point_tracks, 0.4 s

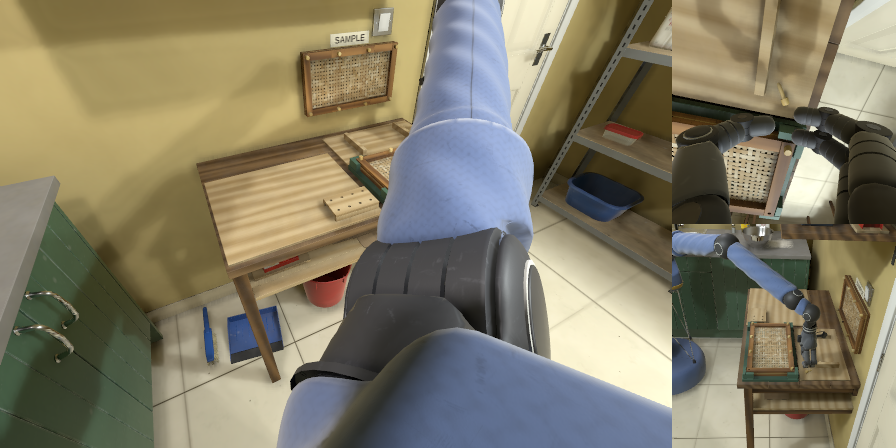R 372 -394 1175, 0 74 67, 82 -39 43, 21, tips 0 -22 159, 15 21 160, -15 21 160. Base. Head -63 42. Camera 582, 0 -74 -67
0: (436.2, 91.5, 1.094)
1: (425.7, 124.3, 1.166)
2: (432.7, 121.8, 1.184)
3: (0.000, -0.022, 0.159)
4: (0.015, 0.021, 0.160)
5: (-0.015, 0.021, 0.160)
base: (0.000, 0.000, 0.000)
head: (-1.098, 0.729)

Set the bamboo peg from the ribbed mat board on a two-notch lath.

0: (435.0, 97.7, 1.109)
1: (424.7, 129.6, 1.181)
2: (431.5, 127.1, 1.198)
3: (0.000, -0.023, 0.158)
5: (-0.015, 0.020, 0.161)
